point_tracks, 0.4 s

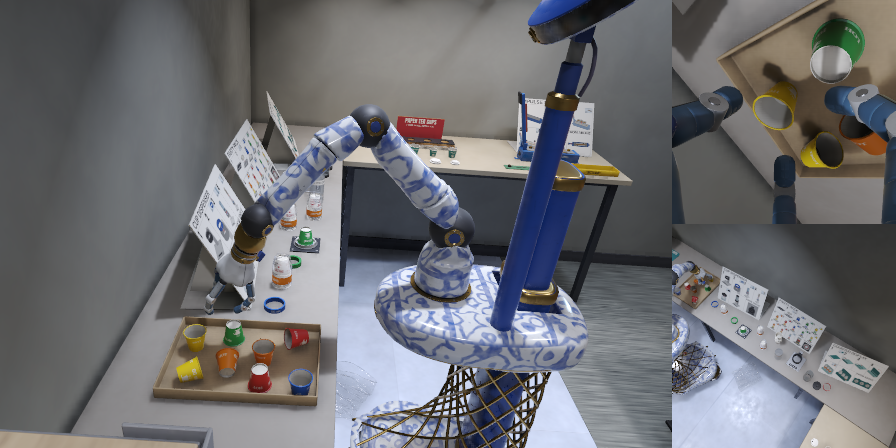R -278 191 1218, -42 79 45, 46 62 -64, 65, tips 0 -41 146, 35 20 147, -35 21 146. Base. Camera 877, 7 -88 -46
0: (237.2, 264.7, 1.164)
1: (215.1, 289.3, 1.245)
2: (226.3, 314.5, 1.191)
3: (0.000, -0.041, 0.146)
4: (0.035, 0.020, 0.147)
5: (-0.035, 0.021, 0.146)
base: (0.000, 0.000, 0.000)

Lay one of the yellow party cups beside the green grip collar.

0: (232.3, 272.3, 1.144)
1: (209.7, 297.0, 1.225)
2: (218.7, 323.0, 1.167)
